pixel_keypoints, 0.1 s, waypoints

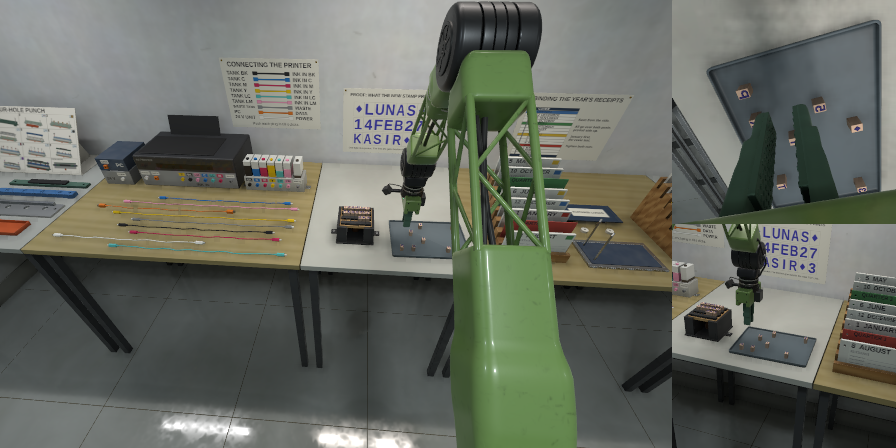R 242 2 1105, 0 77 64, 7 -64 76, 17. Base. Camera 794, 0 -77 -64

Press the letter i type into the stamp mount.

R586468511582515510580504510 B500499500
